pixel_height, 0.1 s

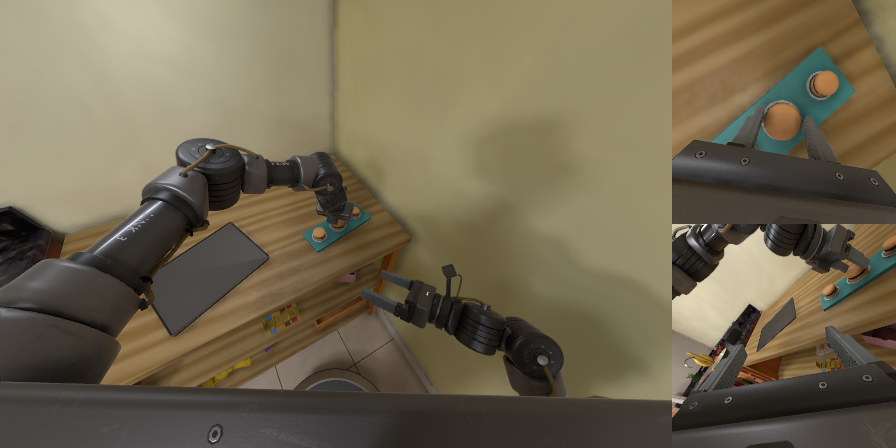R 96 492 224, -85 17 50, 50 57 65, 110. L 7 601 521, 10 91 39, 97 0 -26, 53. Base. Camera 648, 0 77 64, 100 0 0

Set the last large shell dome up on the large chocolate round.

R376283156 L337218047500500500510 B500500500
